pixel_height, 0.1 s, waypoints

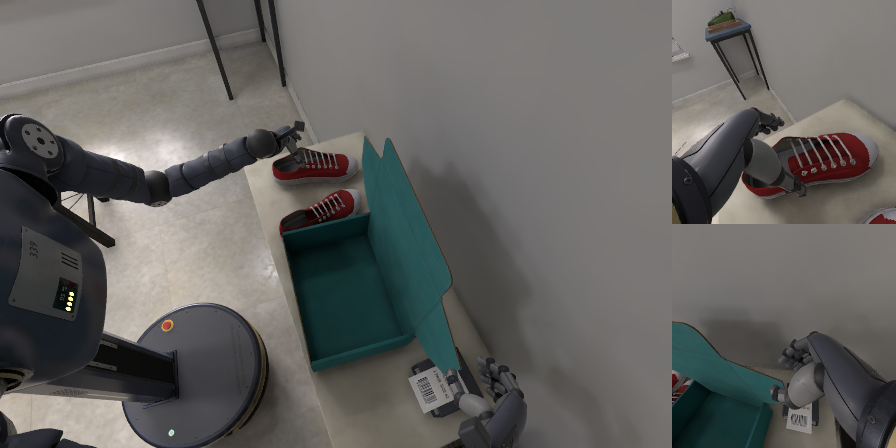R 211 601 65, -18 70 69, 97 -1 26, 36, tips 15 21 124, 21 72 125, 4 73 125, -12 73 122, -27 75 109. L -112 840 719, 43 90 8, 21 -1 -98, 96, tips 15 9 124, 21 -103 125, 4 -103 125, -12 -103 122, -28 -102 103. Base. Camera 950, 0 88 48, 100 0 0

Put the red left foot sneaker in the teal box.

R468369349500500500501t500500500i500499500m500499499r500500500l500500500 L310161051500500500500t500500500i500500500m500500500r500499500l500500500 B500500500
